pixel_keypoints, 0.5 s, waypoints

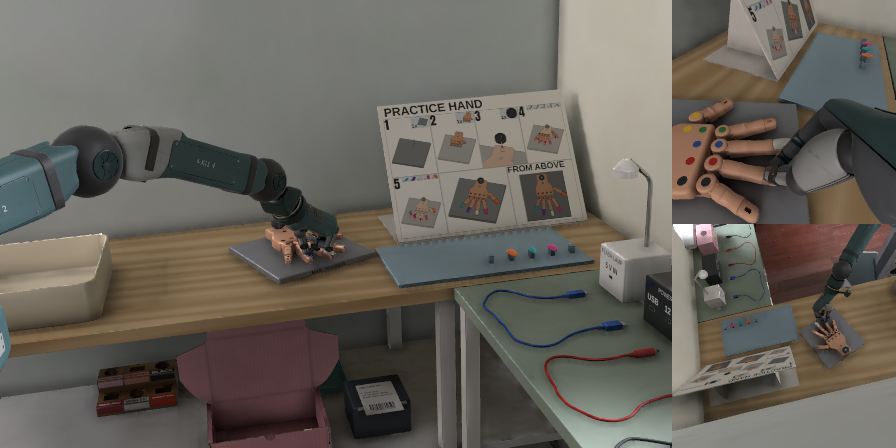R -49 50 1565, -17 64 75, 98 4 19, 0, tips 17 39 125, 17 51 125, 7 43 71. Base. Camera 591, -6 -94 -32

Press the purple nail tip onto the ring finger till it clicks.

R484477501469536500479537500t498503499i500498499m500500500 B499500500
